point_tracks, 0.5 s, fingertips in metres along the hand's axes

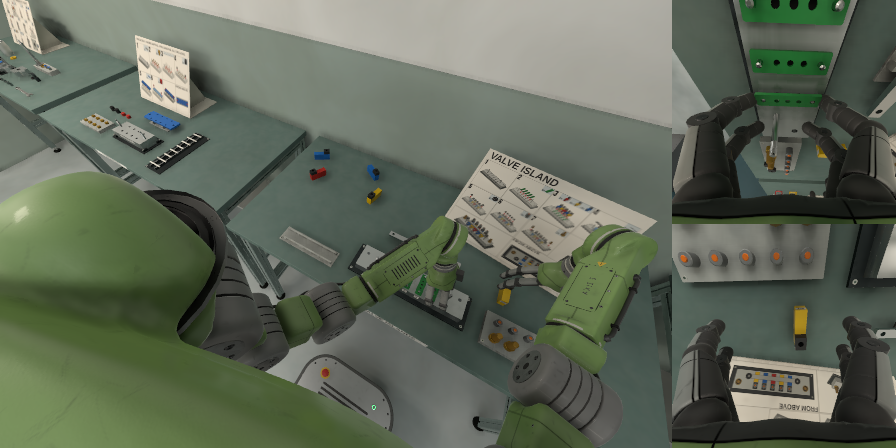R 535 191 676, 0 57 82, -86 -42 30, 126, tips 18 -74 147, 18 74 147, -18 74 147, -18 -74 147. L 307 202 721, 25 69 68, 52 -69 50, 67, tips 18 45 147, 18 -37 147, -18 -32 146, -18 31 147. Base. Camera 765, 0 -57 -82
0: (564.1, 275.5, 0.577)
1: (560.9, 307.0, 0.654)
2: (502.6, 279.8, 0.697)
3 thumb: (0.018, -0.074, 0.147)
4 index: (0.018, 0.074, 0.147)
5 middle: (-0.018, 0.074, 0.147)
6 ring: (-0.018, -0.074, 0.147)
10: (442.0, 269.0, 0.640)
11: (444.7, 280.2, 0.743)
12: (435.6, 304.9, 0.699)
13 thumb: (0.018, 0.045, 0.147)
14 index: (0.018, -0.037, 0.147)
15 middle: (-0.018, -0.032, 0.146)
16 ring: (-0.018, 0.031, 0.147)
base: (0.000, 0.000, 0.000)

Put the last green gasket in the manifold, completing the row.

10: (441.5, 269.3, 0.642)
11: (443.6, 282.4, 0.742)
12: (436.1, 302.8, 0.705)
13 thumb: (0.018, 0.043, 0.147)
14 index: (0.018, -0.036, 0.147)
16 ring: (-0.018, 0.032, 0.147)
